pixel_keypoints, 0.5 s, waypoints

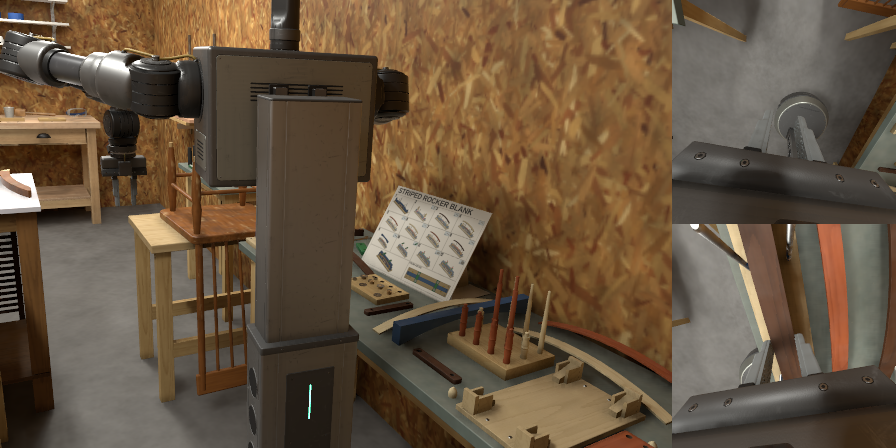R -163 24 1949, -10 93 36, 87 -10 49, 31. L -568 -62 1549, -5 96 27, 90 -7 42, 30. Base. Camera 667, 5 -96 -27

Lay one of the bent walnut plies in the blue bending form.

R453464505449515506454514498 L288399499300464499280465499 B500500500
